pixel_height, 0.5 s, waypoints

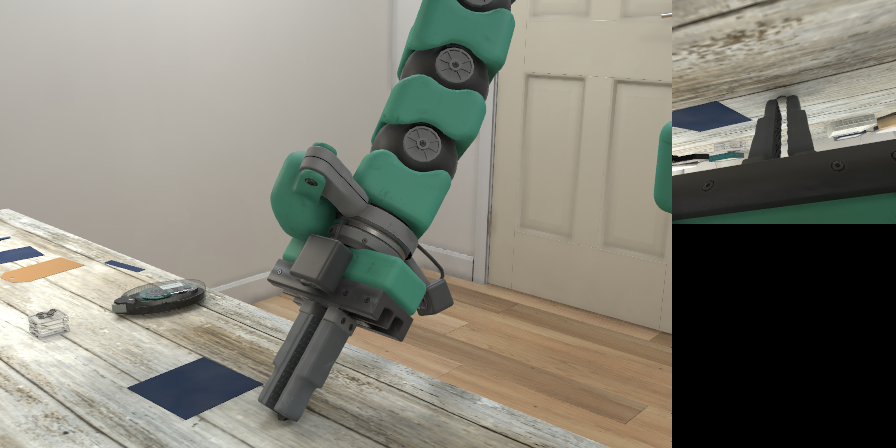R -38 276 531, -47 73 -49, 71 -1 -70, 8. Camera 292, 0 26 96, 100 0 0

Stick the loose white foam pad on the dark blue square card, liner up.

R262359040500503500499
